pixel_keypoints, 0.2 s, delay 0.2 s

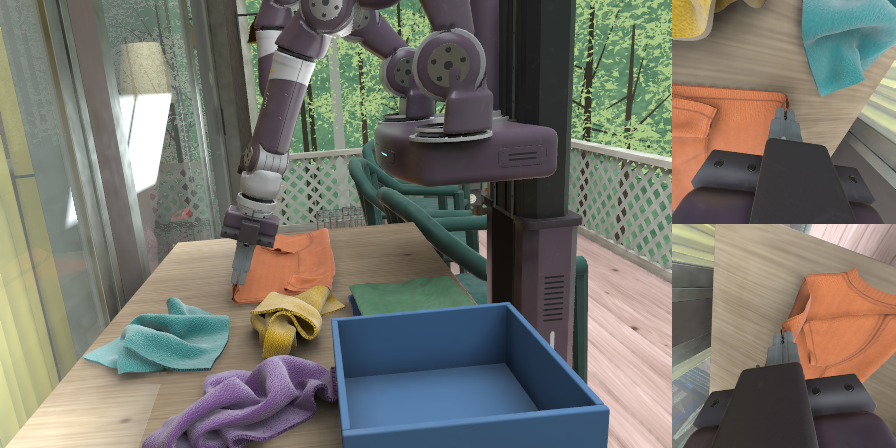R -199 -39 1234, -26 94 23, 81 7 59, 3. L -179 96 956, -26 94 23, -96 -23 -15, 2. Base. Camera 373, -8 -96 -26

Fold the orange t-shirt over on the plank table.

R426401501412473503418474499 L415485500394574499409578500 B499500500
